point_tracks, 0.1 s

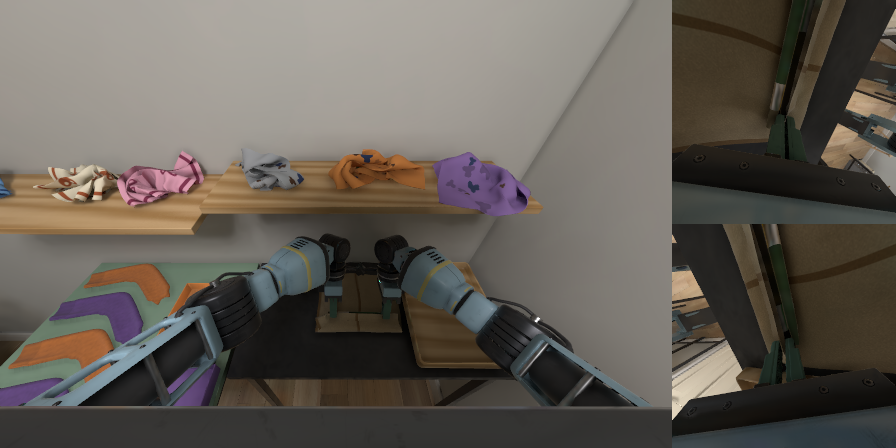R 149 267 672, -1 96 29, 3 -29 96, 7. L -8 264 674, -1 96 29, 0 29 -96, 2. Base. Head 0 42. Camera 680, 0 -74 -67
0: (387.9, 276.6, 0.637)
1: (385.6, 315.2, 0.659)
2: (383.9, 309.1, 0.685)
10: (332.6, 275.3, 0.640)
11: (332.3, 313.3, 0.664)
12: (332.4, 308.5, 0.685)
base: (0.000, 0.000, 0.000)
head: (0.001, 0.733)

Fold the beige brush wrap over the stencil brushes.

0: (387.8, 276.6, 0.637)
1: (385.5, 315.1, 0.659)
2: (383.9, 309.2, 0.685)
10: (332.6, 275.4, 0.640)
11: (332.3, 313.5, 0.663)
12: (332.3, 308.4, 0.685)
